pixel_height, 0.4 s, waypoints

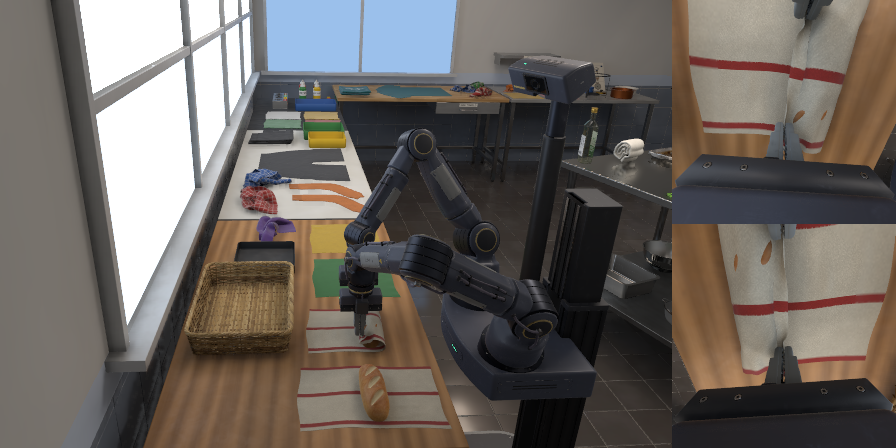R 82 861 1429, 1 100 0, -100 1 -7, 2. L 82 859 1287, 1 100 0, 100 -1 8, 2. Base. Camera 905, 1 39 92, 100 -2 0

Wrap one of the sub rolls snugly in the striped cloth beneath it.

R356302045501500501498 L358330044500500500503
